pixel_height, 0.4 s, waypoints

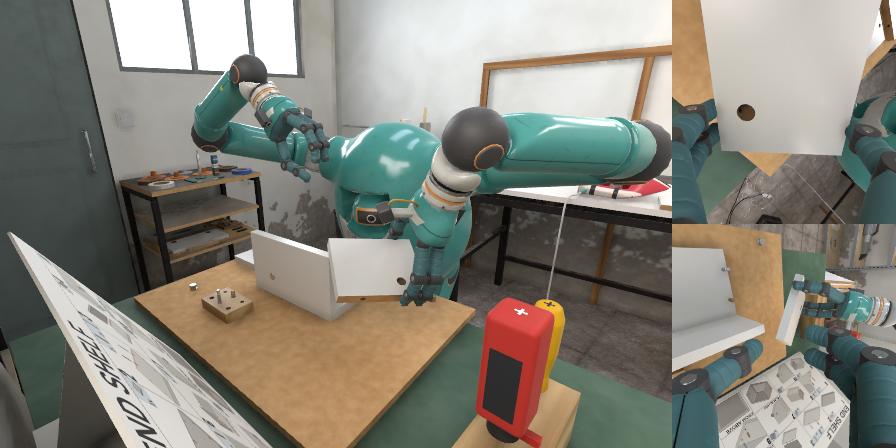R -49 104 652, 52 71 -47, 53 -71 -47, 36, tips 0 -27 146, 12 26 147, -12 26 146. L 100 246 515, -24 87 44, -13 -47 87, 104, tips 0 60 146, 12 -60 147, -12 -60 147. Base. Camera 391, -1 32 95, 100 3 0

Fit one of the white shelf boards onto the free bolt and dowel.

R310164286500500500501t500500500i500500500m500500500 L371215203528450501485t500472500i500522501m500523501
